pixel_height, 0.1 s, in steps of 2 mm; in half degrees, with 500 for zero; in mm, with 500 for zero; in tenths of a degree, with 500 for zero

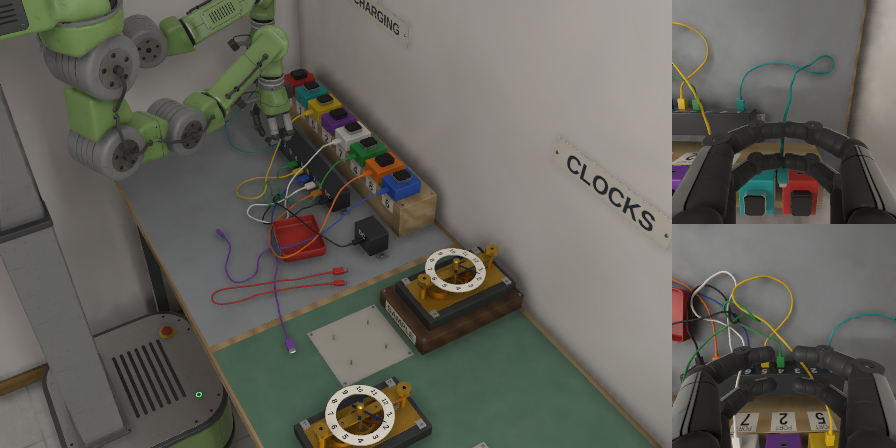R -159 1045 1445, -5 100 -1, -51 -2 86, 16, tips 19 -16 131, 18 16 130, -18 16 130, -18 -16 131. L -196 1010 1637, -8 100 -4, -49 0 87, 0, tips 19 5 130, 18 -4 130, -18 -7 130, -18 7 130. Base. Camera 1966, 0 68 74, 100 1 0

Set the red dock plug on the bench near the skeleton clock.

R284143469500501497499t500500500i500500500m500500500r500500500 L270096465499501503500t499478481i500532468m500533469r500467469 B500500500
